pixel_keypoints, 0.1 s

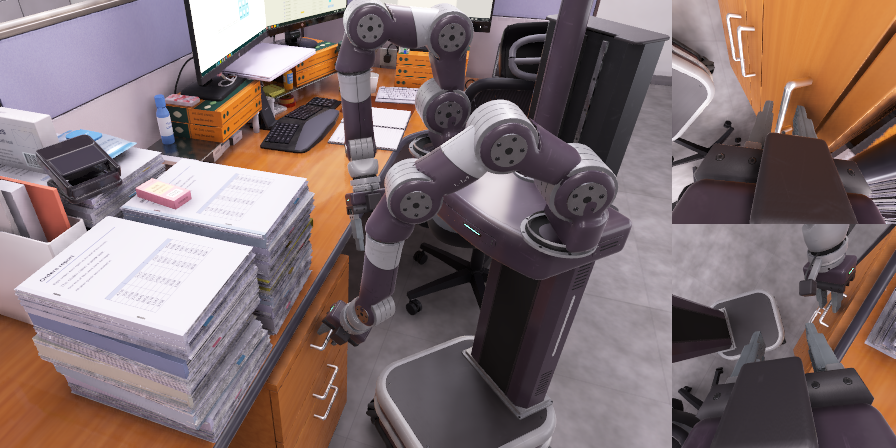R 89 44 1164, 15 99 5, -94 16 -30, 60. L -14 258 1174, -41 42 81, -78 -62 -8, 31. Camera 1008, 0 -82 -57

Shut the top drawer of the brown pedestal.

R530451500552522500521531500 L522637477484640478514675481
